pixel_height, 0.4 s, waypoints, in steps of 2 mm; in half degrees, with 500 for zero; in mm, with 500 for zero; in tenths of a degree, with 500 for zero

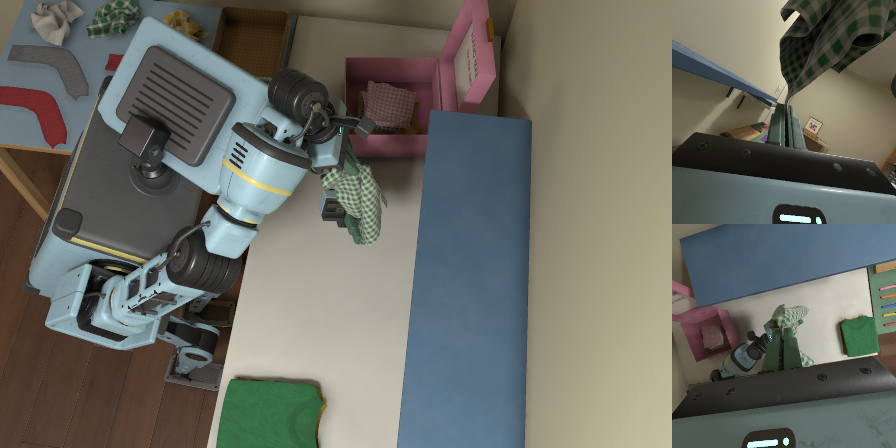R 20 1062 631, 40 91 -5, -13 1 -99, 3. L 38 1285 600, 24 -35 -90, -94 -31 -13, 2. Base. Camera 2399, -1 90 44, 100 1 0

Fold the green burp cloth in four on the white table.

R350175662500495500503 L359229558525501498498
